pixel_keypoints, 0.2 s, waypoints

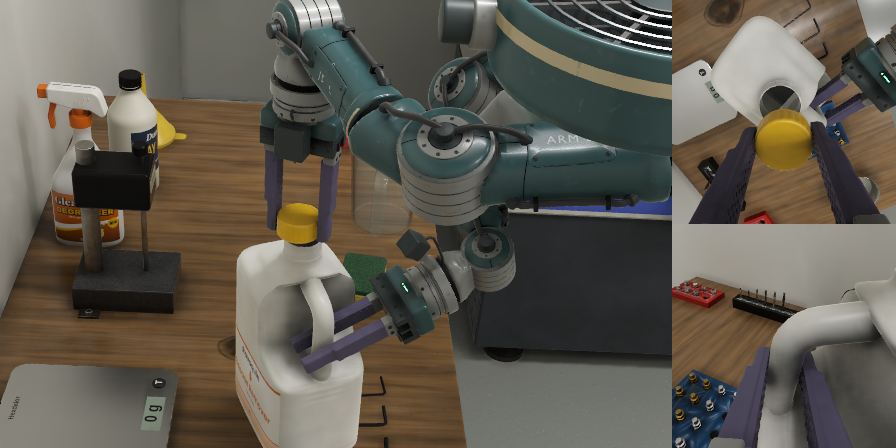R -31 142 1190, -89 45 -8, -35 -55 76, 24. L -40 -1 1157, -6 84 54, 94 23 -26, 46. Camera 1905, 6 -82 -57

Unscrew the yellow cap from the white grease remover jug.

R567614499474695507469678492 L465350494485506495436488493
